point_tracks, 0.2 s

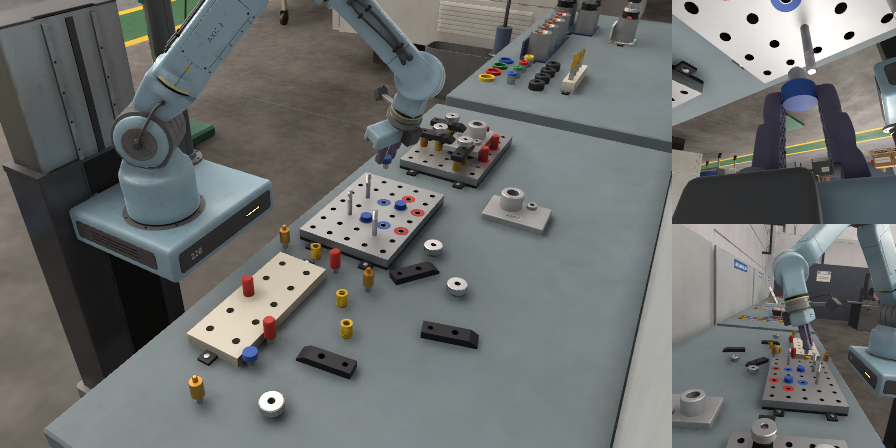R 112 -146 1164, -21 63 74, -77 36 -53, 22. Base. Camera 667, 0 -83 -56
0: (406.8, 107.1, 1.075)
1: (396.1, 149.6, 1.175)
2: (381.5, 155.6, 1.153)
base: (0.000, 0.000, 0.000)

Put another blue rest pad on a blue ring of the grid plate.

0: (405.5, 127.4, 1.098)
1: (391.6, 168.9, 1.193)
2: (384.7, 171.9, 1.182)
